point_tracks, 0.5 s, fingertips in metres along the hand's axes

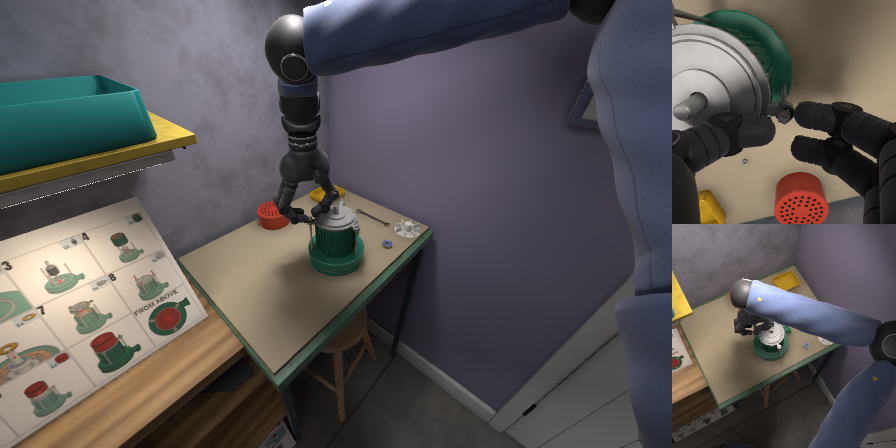R -68 -19 650, 0 80 60, -91 25 -34, 13, tips 0 -18 159, 15 17 160, -15 17 160. Base. Head -8 36. Camera 534, 0 -80 -59
0: (304.3, 171.0, 0.579)
1: (313.8, 213.7, 0.656)
2: (301.6, 216.9, 0.645)
3 thumb: (0.000, -0.018, 0.159)
4 index: (0.015, 0.017, 0.160)
5 middle: (-0.015, 0.017, 0.160)
base: (0.000, 0.000, 0.000)
head: (-0.147, 0.632)

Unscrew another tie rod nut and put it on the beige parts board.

0: (303.8, 171.2, 0.579)
1: (311.3, 214.5, 0.654)
2: (303.8, 216.5, 0.647)
3 thumb: (0.000, -0.010, 0.159)
4 index: (0.015, 0.008, 0.160)
5 middle: (-0.015, 0.008, 0.160)
head: (-0.145, 0.632)
